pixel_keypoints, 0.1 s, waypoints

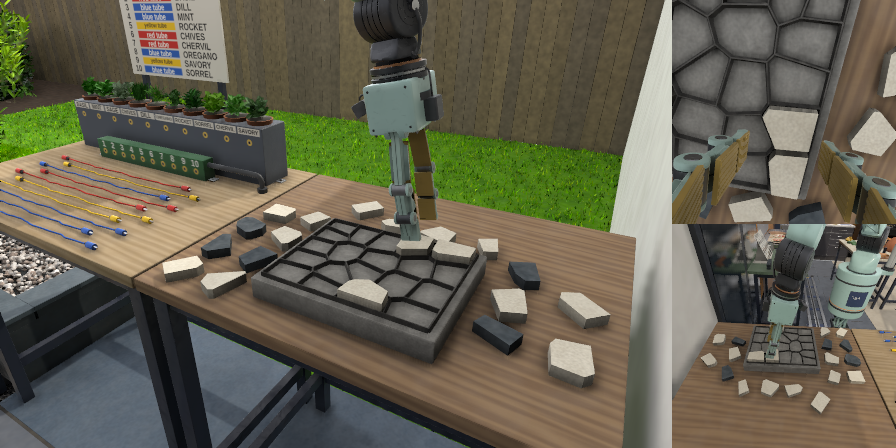R 147 -12 823, 19 92 34, 48 -39 79, 81. Camera 472, -2 -90 -44

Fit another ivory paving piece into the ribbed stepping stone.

R598386452597506456608471465
